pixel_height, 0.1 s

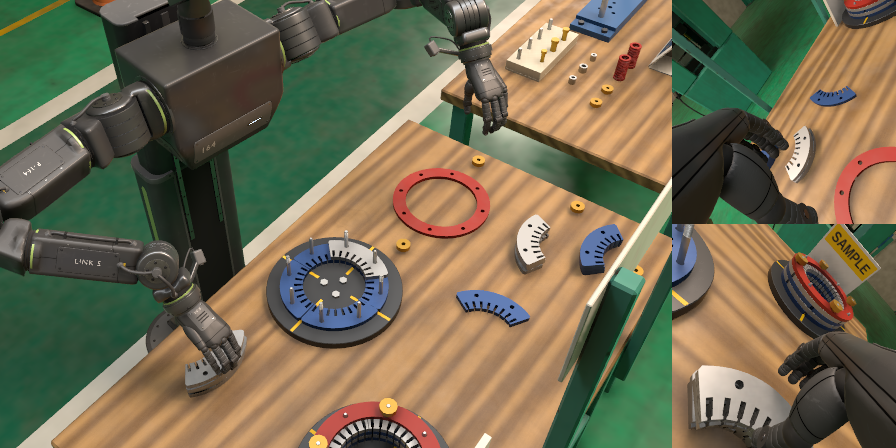R -216 1107 749, 0 100 0, 79 0 -61, 54, tips 13 6 105, 18 72 105, 3 73 106, -11 73 102, -23 74 92. L 274 934 1177, 0 100 -1, -44 1 90, 58, tips 13 -4 105, 18 -75 106, 3 -75 105, -11 -75 102, -23 -76 91. Base. Camera 1172, -1 72 69, 100 1 0

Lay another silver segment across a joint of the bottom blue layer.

R217351061500500500501t500500500i500501500m500500500r500500500l500500500 L477118238500500500499t500500500i500499500m500500500l500500500 B500500500
